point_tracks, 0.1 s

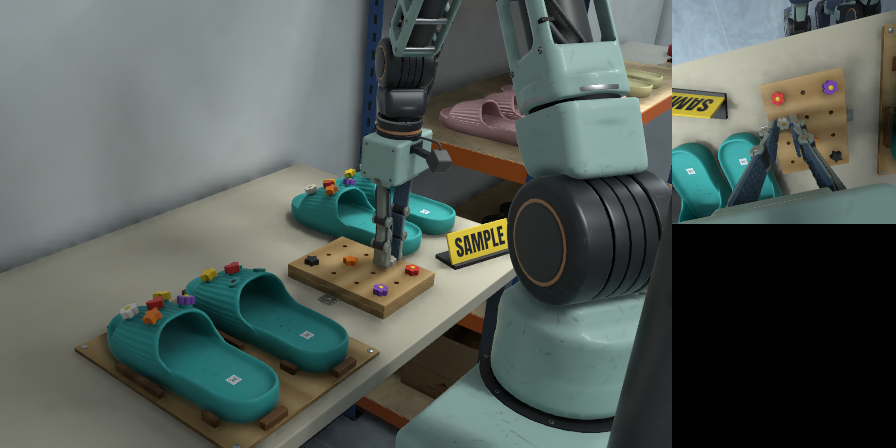R 78 38 1103, -5 90 43, -58 32 -75, 20. Base. Camera 535, 5 -91 -42
0: (394.0, 173.4, 1.051)
1: (394.5, 243.6, 1.118)
2: (380.1, 253.0, 1.088)
base: (0.000, 0.000, 0.000)

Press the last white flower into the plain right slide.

0: (393.9, 166.7, 1.047)
1: (390.9, 239.8, 1.106)
2: (383.6, 244.5, 1.090)
